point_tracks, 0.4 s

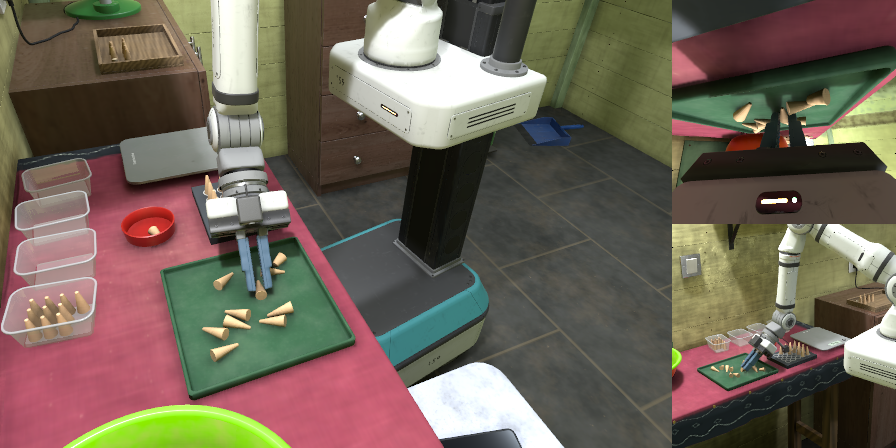R -107 80 671, 18 98 -13, 96 -14 23, 11. Base. Camera 506, 4 -78 -62
0: (245.0, 197.4, 0.688)
1: (246.6, 282.7, 0.668)
2: (269.1, 278.9, 0.675)
base: (0.000, 0.000, 0.000)

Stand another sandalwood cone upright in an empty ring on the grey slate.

0: (245.2, 183.0, 0.671)
1: (247.3, 270.1, 0.657)
2: (267.9, 266.8, 0.666)
